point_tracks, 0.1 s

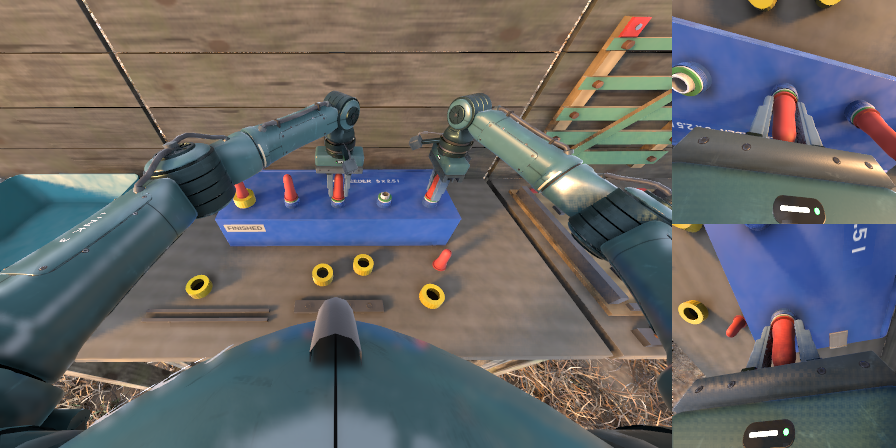R 266 -87 608, -1 67 74, -1 -74 67, 30. L 7 -89 605, -1 67 75, -100 0 -1, 30. Base. Head 0 48. Camera 555, 0 -67 -74
0: (450.3, 150.6, 0.519)
1: (435.8, 196.9, 0.591)
2: (430.2, 185.0, 0.625)
10: (338.6, 149.9, 0.516)
11: (328.3, 190.2, 0.605)
12: (346.7, 190.3, 0.606)
base: (0.000, 0.000, 0.000)
head: (-0.001, 0.835)

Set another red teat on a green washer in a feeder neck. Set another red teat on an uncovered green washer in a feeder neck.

0: (450.5, 150.2, 0.518)
1: (437.0, 198.9, 0.584)
2: (429.3, 182.7, 0.630)
10: (338.5, 149.5, 0.515)
11: (324.9, 189.9, 0.604)
12: (350.0, 190.0, 0.605)
head: (0.000, 0.833)
